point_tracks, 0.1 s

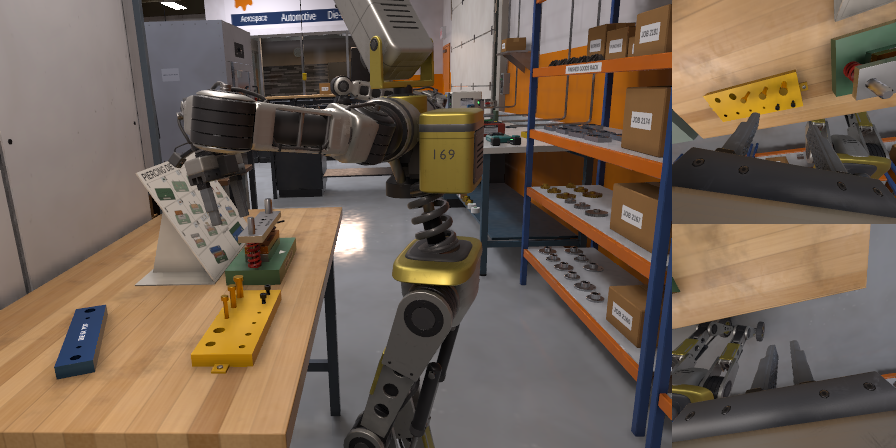R 26 -218 1617, 5 97 25, 4 -25 97, 18. L -210 -18 1018, 26 96 12, 53 -24 81, 66. Base. Camera 1283, -4 -97 -25
0: (341.7, 114.9, 1.587)
1: (343.1, 154.5, 1.599)
2: (343.5, 153.0, 1.636)
10: (211.7, 155.0, 1.004)
11: (243.6, 209.3, 1.053)
12: (213.1, 219.1, 0.983)
base: (0.000, 0.000, 0.000)

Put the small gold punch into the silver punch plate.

0: (341.8, 114.9, 1.587)
1: (343.2, 154.5, 1.599)
2: (343.5, 153.0, 1.636)
10: (211.8, 154.9, 1.005)
11: (243.7, 209.2, 1.053)
12: (213.2, 219.0, 0.983)
base: (0.000, 0.000, 0.060)
